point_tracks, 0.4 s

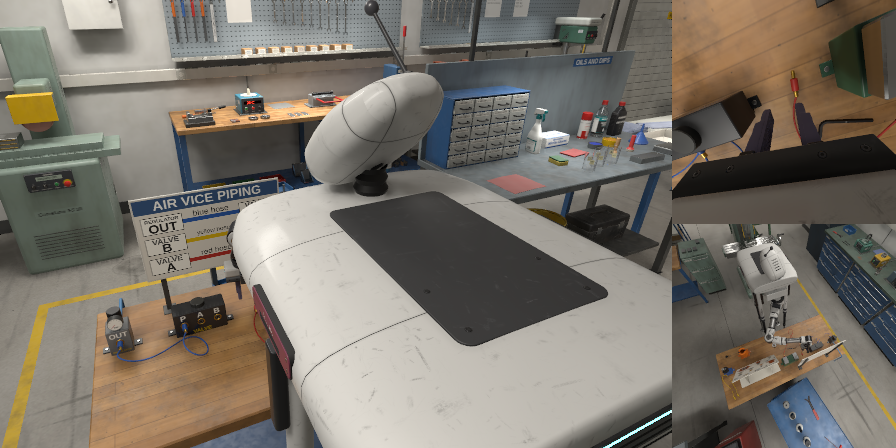R -273 213 1327, -3 83 56, 96 -13 25, 31. Base. Camera 880, 0 -89 -46
0: (242.5, 262.0, 1.260)
1: (237.5, 293.9, 1.320)
2: (254.5, 291.0, 1.333)
base: (0.000, 0.000, 0.000)

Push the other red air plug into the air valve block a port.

0: (251.3, 271.4, 1.302)
1: (246.4, 301.7, 1.363)
2: (262.8, 299.1, 1.374)
